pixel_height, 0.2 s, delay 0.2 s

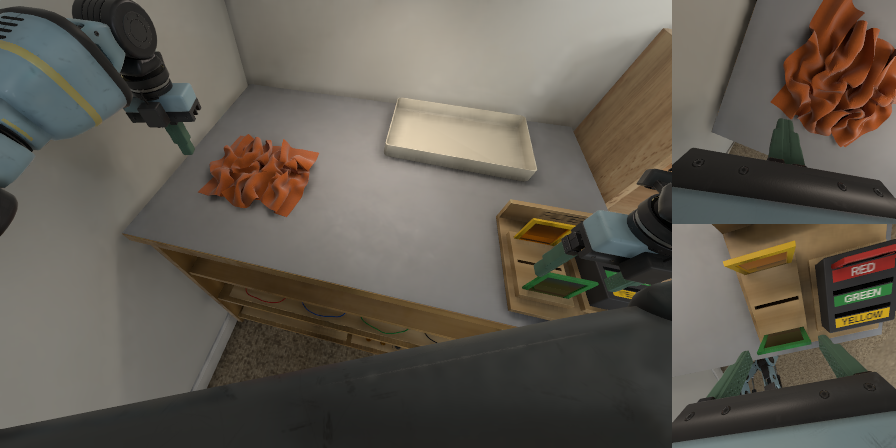R 373 373 164, 0 100 1, 97 0 -24, 92. L -309 351 438, 0 100 0, 100 0 2, 0. Base. Head -10 55. Camera 478, 0 82 57, 100 0 0

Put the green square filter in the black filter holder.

R567280082500499500500 L186147127 B500500500
